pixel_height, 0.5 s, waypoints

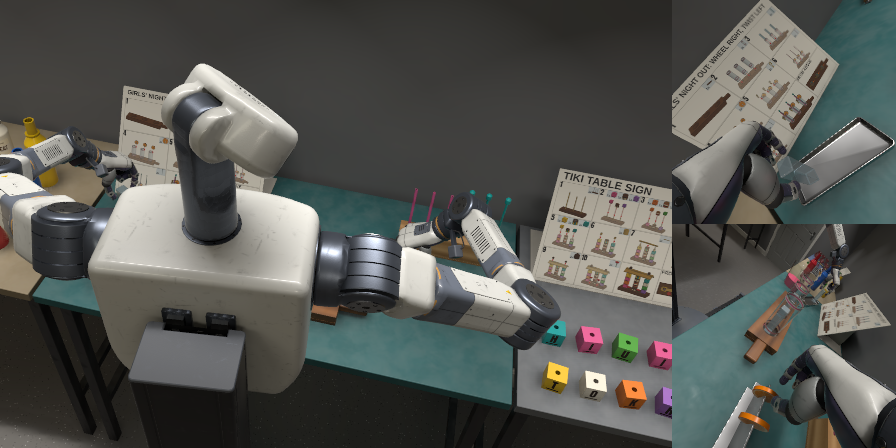R 254 1144 1008, 0 100 0, -98 0 21, 9, tips 15 30 124, 15 65 126, 7 43 74, -10 40 66, -22 39 60. L -472 1170 1251, 0 100 0, -67 0 -74, 27, tips 15 -18 124, 15 -76 125, 6 -44 74, -10 -40 66, -21 -39 60. Base. Camera 1281, 5 71 70, 100 -7 0

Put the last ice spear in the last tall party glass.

R407266137500500500501t500499500i500500500m499500499r500500500l500500500 L122188111500500500493t500495500i500505500m500500500r500500500l500500500 B500500500
